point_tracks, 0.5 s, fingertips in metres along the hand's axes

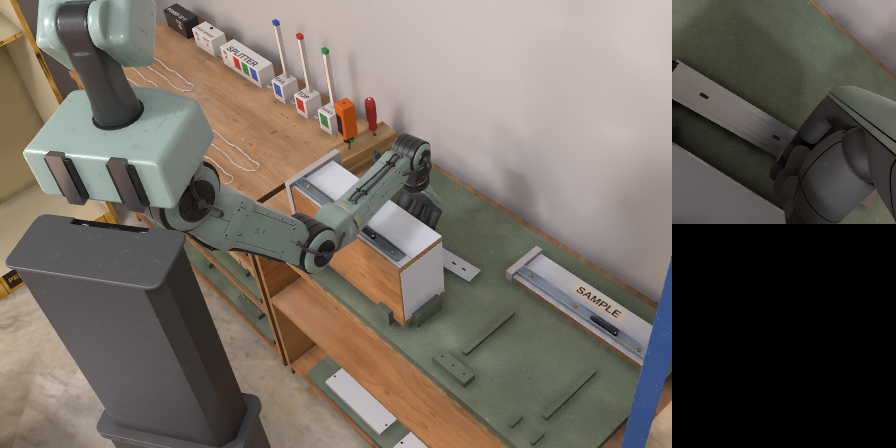R 169 24 1910, -30 87 39, 71 -8 70, 0, tips 28 53 97, 23 58 149, 8 52 90, -14 48 80. Base. Camera 2252, -13 -69 -71
0: (421.7, 189.1, 1.863)
1: (402.0, 233.4, 1.903)
2: (407.3, 232.7, 1.917)
3 thumb: (0.028, 0.053, 0.097)
4 index: (0.023, 0.058, 0.149)
5 middle: (0.008, 0.052, 0.090)
6 ring: (-0.014, 0.048, 0.080)
base: (0.000, 0.000, 0.000)

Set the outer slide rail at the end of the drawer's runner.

0: (421.2, 195.7, 1.879)
1: (401.7, 239.4, 1.920)
2: (407.0, 238.6, 1.934)
